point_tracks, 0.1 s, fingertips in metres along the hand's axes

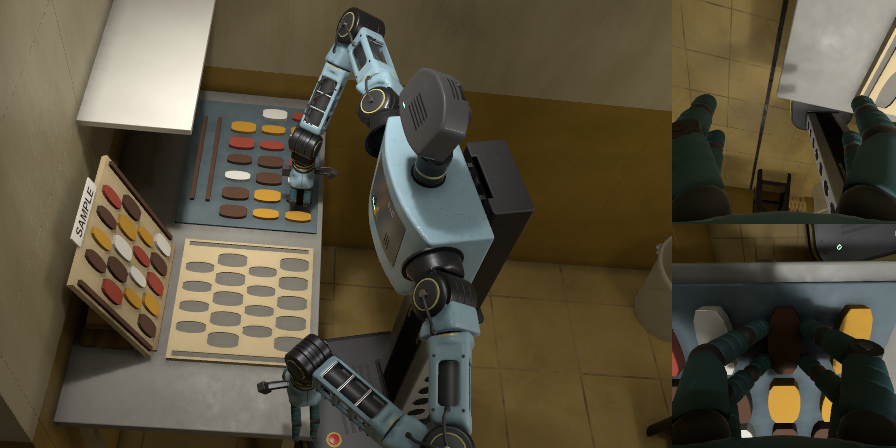R -101 -75 2027, -11 58 81, -2 81 -59, 24, tips 19 -20 131, 19 21 132, -19 21 132, -19 -20 132. L -76 374 1526, -12 58 81, -20 -81 55, 112, tips 19 66 131, 19 -66 131, -19 -66 131, -19 66 131. Base. Camera 1628, 11 -58 -81
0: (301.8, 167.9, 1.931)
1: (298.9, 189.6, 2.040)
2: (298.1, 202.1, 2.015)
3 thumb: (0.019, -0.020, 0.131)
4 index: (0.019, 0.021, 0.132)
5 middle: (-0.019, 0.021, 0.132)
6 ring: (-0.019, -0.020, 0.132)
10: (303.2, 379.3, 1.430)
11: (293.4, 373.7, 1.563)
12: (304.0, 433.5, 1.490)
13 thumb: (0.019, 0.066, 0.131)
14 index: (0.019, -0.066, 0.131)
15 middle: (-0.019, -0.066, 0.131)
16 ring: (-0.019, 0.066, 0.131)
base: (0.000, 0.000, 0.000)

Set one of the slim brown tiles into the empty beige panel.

0: (301.9, 166.7, 1.926)
1: (298.8, 190.7, 2.031)
2: (298.3, 198.8, 2.014)
3 thumb: (0.019, -0.013, 0.129)
4 index: (0.019, 0.010, 0.128)
5 middle: (-0.019, 0.010, 0.128)
6 ring: (-0.019, -0.009, 0.128)
10: (303.3, 379.5, 1.430)
11: (293.4, 373.7, 1.563)
12: (304.1, 433.6, 1.490)
